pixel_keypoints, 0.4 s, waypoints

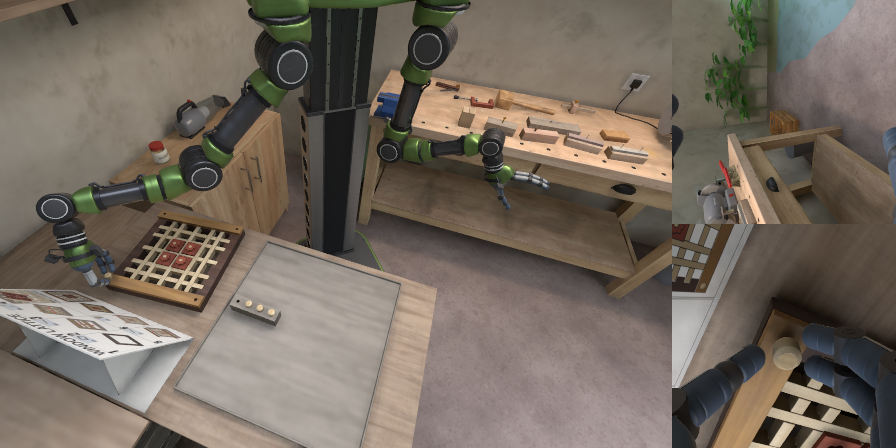R -672 149 919, -2 61 79, -29 -76 58, 24, tips 0 -21 145, 12 20 146, -12 20 146. L 658 -99 1098, 80 60 7, -40 45 80, 126, tips 0 75 145, 12 -74 147, -12 -74 147. Base. Camera 882, 4 -66 -75

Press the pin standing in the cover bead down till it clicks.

R243530494268576491270553497t500500500i500501500m500500500 L660425500669472500706439501i500500500m500500500 B500500500
